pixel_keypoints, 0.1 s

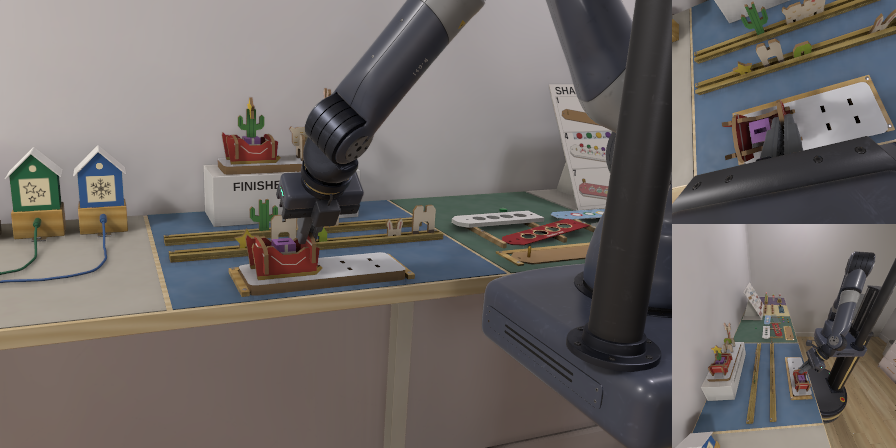R -44 15 1000, -22 60 77, 94 -8 33, 5. Base. Camera 371, 3 -96 -28

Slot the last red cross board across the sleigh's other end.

R486450506464527505476526504 B500500500
